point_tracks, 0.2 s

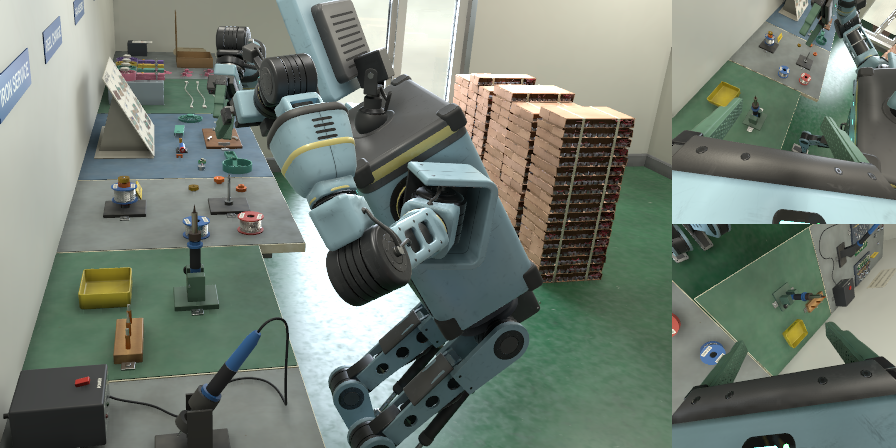R -254 -225 1617, -8 96 -27, -2 -27 -96, 110. L -147 -170 1274, -36 24 90, 90 -15 40, 110. Base. Camera 728, 6 -93 -37
0: (228.3, 74.7, 1.649)
1: (226.6, 134.2, 1.679)
2: (217.0, 110.8, 1.554)
10: (271.0, 100.3, 1.166)
11: (286.1, 123.4, 1.300)
12: (216.4, 130.7, 1.248)
base: (0.000, 0.000, 0.000)

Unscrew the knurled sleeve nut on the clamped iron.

0: (227.1, 80.4, 1.625)
1: (226.3, 139.6, 1.670)
2: (209.2, 122.3, 1.543)
10: (271.0, 100.7, 1.166)
11: (286.1, 123.8, 1.300)
12: (216.4, 131.0, 1.248)
